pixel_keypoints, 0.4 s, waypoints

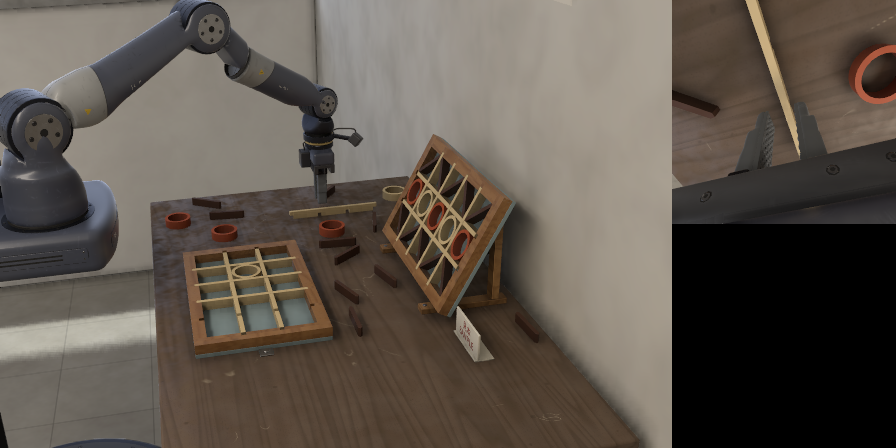R -35 -65 1893, 2 91 41, 22 39 -89, 23. Base. Camera 755, -2 -91 -41

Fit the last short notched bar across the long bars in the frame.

R495400508494466508499477508 B500500500
